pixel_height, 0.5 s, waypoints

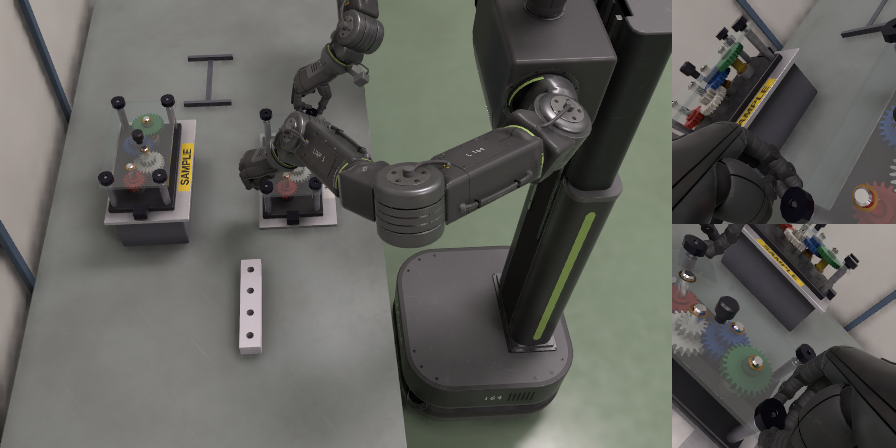R -47 1078 1091, 0 100 0, -99 0 -14, 13, tips 14 24 104, 18 56 105, 3 43 100, -8 36 47, -18 35 43. L -135 1077 895, 0 100 -1, 95 0 -31, 0, tips 5 -56 91, 20 -47 105, 8 -48 104, -9 -36 48, -18 -35 43. Base. Camera 1173, 0 80 60, 100 0 0

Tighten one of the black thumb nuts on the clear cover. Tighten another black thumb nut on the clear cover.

R311112095500502500517t499492500i497509499m499517504r500498502l500499501 L264185095500505499541t512549514i500485500m498486501r500502506l500501504 B500500501
